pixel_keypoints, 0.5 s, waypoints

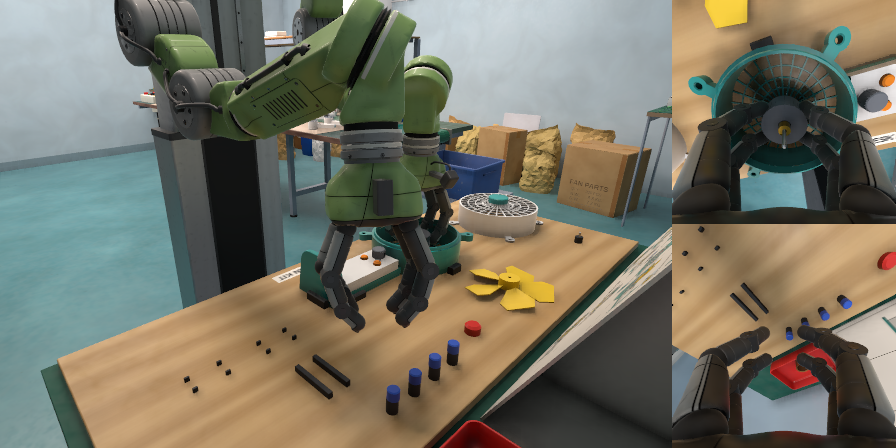R 41 86 433, 4 98 17, 99 -6 12, 30, tips 18 -23 147, 18 23 147, -18 23 146, -18 -23 147. L 142 20 753, 2 93 37, -92 16 -37, 32, tips 21 23 146, 18 -25 146, -18 -22 146, -18 24 146. Base. Camera 351, -2 -93 -37

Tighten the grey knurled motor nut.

R535450500t500500500i500500500m500500500r500500500 L582418500563519499591512500t500501500i500499500m500499500r500501500 B500500500
